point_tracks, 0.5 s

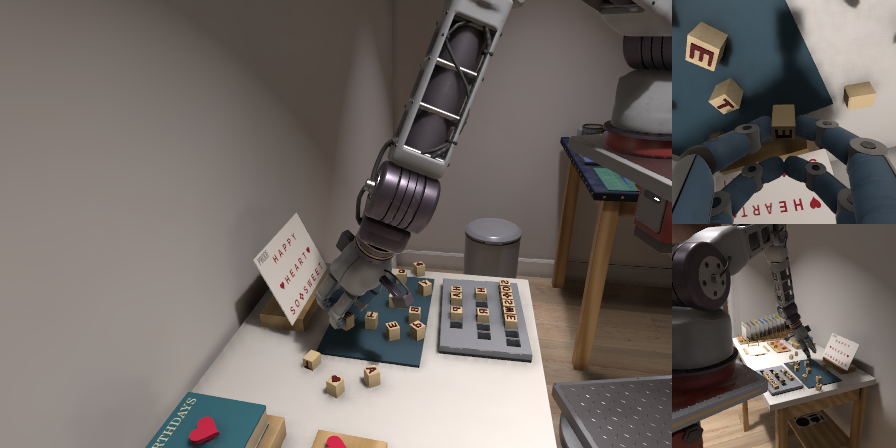R 6 135 764, -30 67 67, -70 32 -64, 13, tips 18 -14 147, 18 15 146, -18 6 143, -18 -7 143. Base. Camera 491, -6 -91 -40
0: (364.6, 260.7, 0.683)
1: (346.0, 302.2, 0.774)
2: (331.8, 311.1, 0.753)
3: (0.018, -0.014, 0.147)
4: (0.018, 0.015, 0.146)
5: (-0.018, 0.006, 0.143)
6: (-0.018, -0.007, 0.143)
base: (0.000, 0.000, 0.000)

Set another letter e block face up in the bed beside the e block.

0: (406.5, 249.5, 0.661)
1: (388.3, 291.9, 0.755)
2: (377.7, 296.0, 0.746)
3: (0.018, -0.004, 0.143)
4: (0.018, 0.001, 0.141)
5: (-0.018, 0.001, 0.141)
6: (-0.018, -0.003, 0.141)
